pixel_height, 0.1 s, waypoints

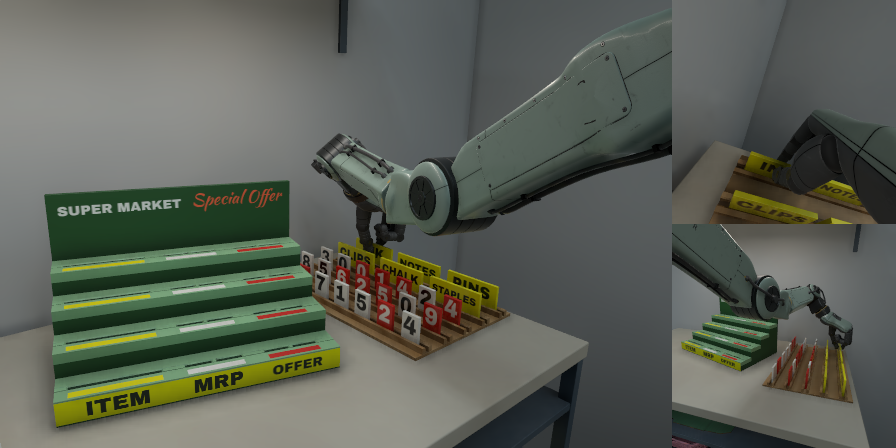R 95 362 1131, -5 98 21, 86 -7 51, 0, tips 20 43 149, 22 68 151, 8 53 90, -13 48 80. Base. Camera 416, 1 27 96, 100 -3 0

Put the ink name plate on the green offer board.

R374245052500500500501t500504500i501496500m500500500r500500499 B500500500
